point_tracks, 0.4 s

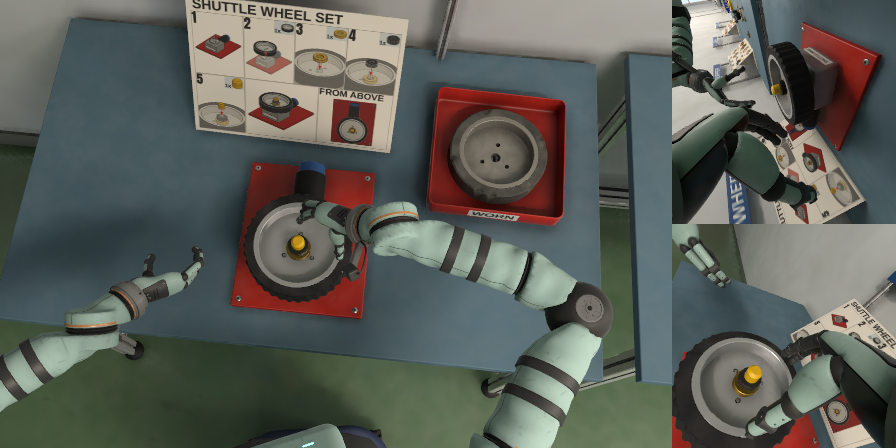R -25 21 1179, -21 42 88, -69 -71 18, 79, tips 13 -7 104, 20 85 105, 6 85 105. L -281 58 1190, -5 -59 81, -100 7 -1, 64, tips 13 -1 104, 17 -78 105, 4 -77 105. Base. Camera 1324, 0 -33 -95
0: (334.8, 204.0, 1.073)
1: (340.2, 256.0, 1.170)
2: (300.9, 215.0, 1.188)
3: (0.013, -0.007, 0.104)
4: (0.020, 0.085, 0.105)
5: (0.006, 0.085, 0.105)
10: (162.2, 303.6, 1.093)
11: (148.7, 257.9, 1.189)
12: (196.9, 254.6, 1.190)
13: (0.013, -0.001, 0.104)
14: (0.017, -0.078, 0.105)
15: (0.004, -0.077, 0.105)
base: (0.000, 0.000, 0.000)

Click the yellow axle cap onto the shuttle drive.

0: (374.6, 200.4, 1.060)
1: (358.9, 260.4, 1.143)
2: (326.6, 212.1, 1.164)
5: (0.006, 0.084, 0.105)
10: (162.3, 303.6, 1.093)
11: (148.5, 258.0, 1.189)
12: (196.9, 254.6, 1.190)
